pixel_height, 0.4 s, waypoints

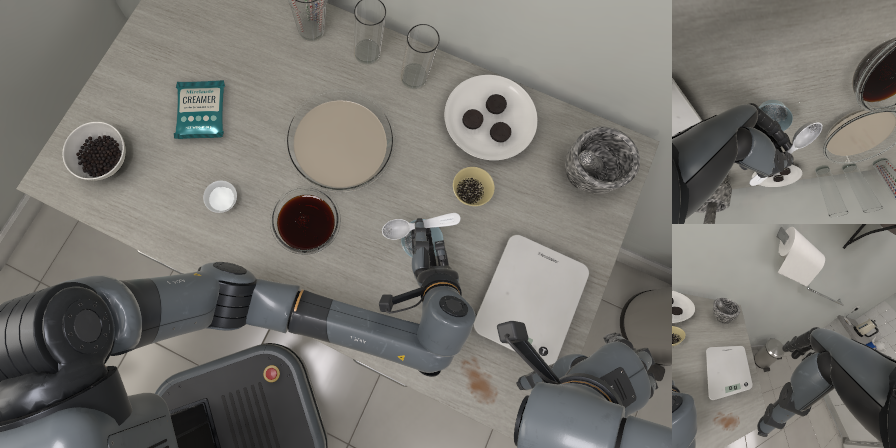R 274 647 -16, 0 100 0, 95 0 32, 96, tips 17 -13 122, 29 106 123, 6 107 125, -18 107 121. L 141 929 220, -8 13 99, -17 -98 11, 0, tips 17 -40 123, 24 -56 124, 6 -54 123, -14 -43 57. Camera 1053, -1 97 24, 100 1 0

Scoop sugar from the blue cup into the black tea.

R573366406 L372214128497492485500t501489496i500505498m500505498r500500500
